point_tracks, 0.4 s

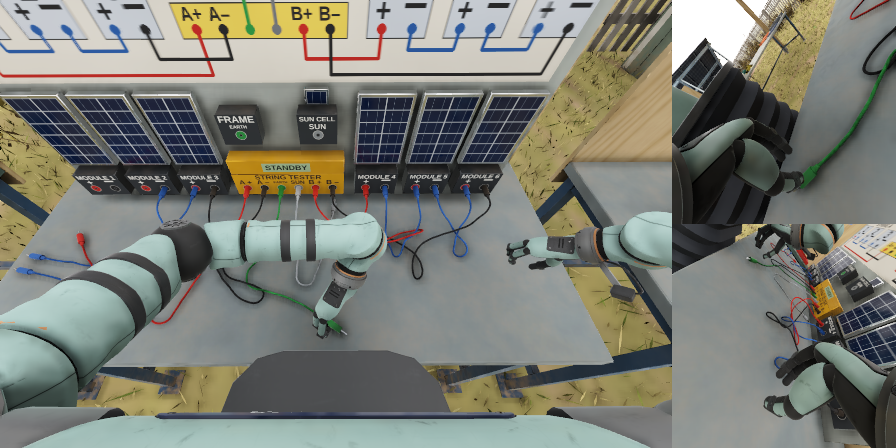R 409 84 602, 6 46 89, -91 -34 24, 26, tips 12 20 104, 18 58 105, 3 58 105. L -12 195 570, 4 64 77, 55 -66 51, 26, tips 13 -20 104, 18 -58 105, 3 -59 105. Base. Head 0 54. Camera 632, 0 -57 -82
0: (558.5, 239.2, 0.496)
1: (534.0, 265.7, 0.597)
2: (511.4, 257.7, 0.608)
3: (0.012, 0.020, 0.104)
4: (0.018, 0.058, 0.105)
5: (0.003, 0.058, 0.105)
10: (325.0, 291.8, 0.477)
11: (335.3, 308.6, 0.581)
12: (322.8, 327.0, 0.558)
13: (0.013, -0.020, 0.104)
14: (0.018, -0.058, 0.105)
15: (0.003, -0.059, 0.105)
base: (0.000, 0.000, 0.000)
head: (-0.001, 0.944)

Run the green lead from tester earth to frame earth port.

0: (558.6, 239.2, 0.496)
1: (534.0, 265.7, 0.597)
2: (511.4, 257.7, 0.608)
3: (0.013, 0.020, 0.104)
10: (325.0, 292.4, 0.479)
11: (335.3, 308.8, 0.583)
12: (322.9, 327.2, 0.560)
14: (0.019, -0.058, 0.105)
15: (0.003, -0.058, 0.105)
